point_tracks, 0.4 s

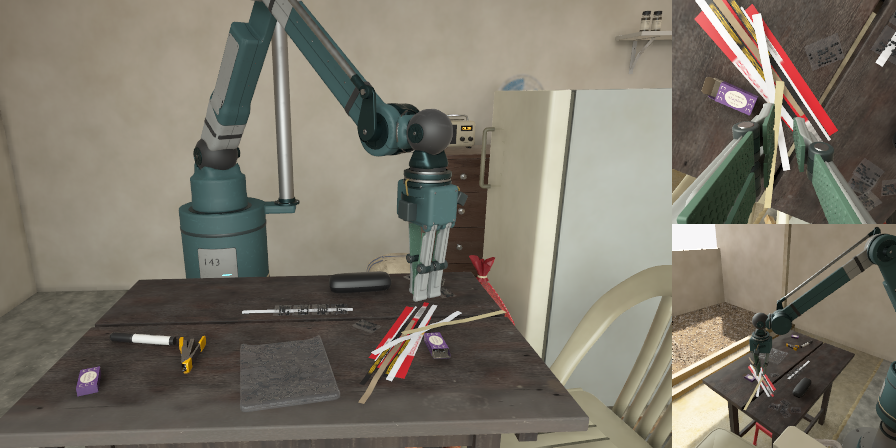R 173 122 952, 0 96 27, -47 -24 85, 22. Camera 474, -2 -96 -27
0: (423.7, 226.6, 0.919)
1: (427.4, 287.4, 0.934)
2: (414.3, 280.0, 0.970)

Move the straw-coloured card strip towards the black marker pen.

0: (447.3, 243.3, 0.941)
1: (450.9, 302.6, 0.955)
2: (438.7, 294.7, 0.993)
